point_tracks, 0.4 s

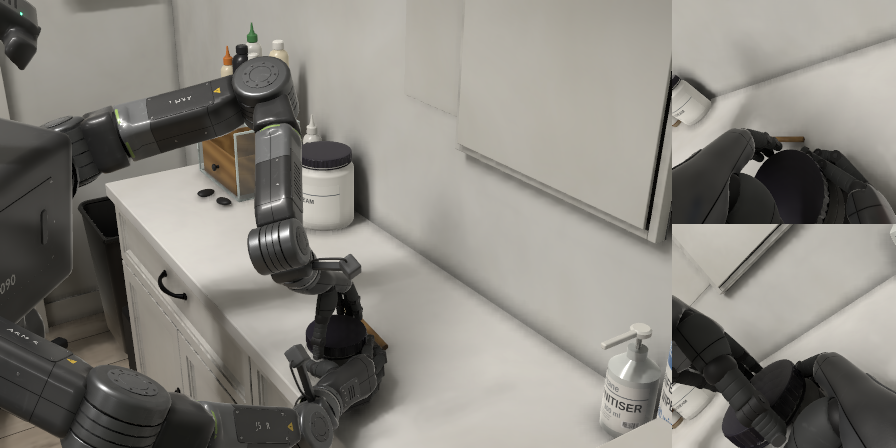R 3 205 1345, -23 -23 95, 96 -21 19, 96, tips 16 -12 123, 22 104 125, 4 100 126, -13 99 122, -28 104 102. L 2 172 1326, 10 92 39, -47 39 -80, 96, tips 15 15 122, 21 -109 123, 4 -109 123, -12 -110 120, -28 -107 100. Camera 811, -1 -90 -43
0: (356.1, 381.4, 1.231)
1: (301.6, 359.8, 1.334)
2: (371.3, 342.6, 1.356)
3: (0.016, -0.012, 0.123)
4: (0.022, 0.104, 0.125)
5: (0.004, 0.100, 0.126)
6: (-0.013, 0.099, 0.122)
7: (-0.028, 0.104, 0.102)
10: (328.4, 263.5, 1.280)
11: (318.7, 350.6, 1.280)
12: (353.0, 314.6, 1.372)
13: (0.015, 0.015, 0.122)
14: (0.021, -0.109, 0.123)
15: (0.004, -0.109, 0.123)
16: (-0.012, -0.110, 0.120)
17: (-0.028, -0.107, 0.100)

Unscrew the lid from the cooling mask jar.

0: (356.0, 381.9, 1.231)
1: (305.4, 359.2, 1.335)
2: (367.9, 343.5, 1.354)
3: (0.014, 0.046, 0.121)
4: (0.020, 0.075, 0.129)
5: (0.005, 0.084, 0.125)
6: (-0.012, 0.091, 0.123)
10: (327.1, 262.8, 1.282)
11: (320.2, 350.1, 1.281)
12: (349.4, 312.9, 1.377)
13: (0.014, 0.015, 0.122)
14: (0.021, -0.109, 0.122)
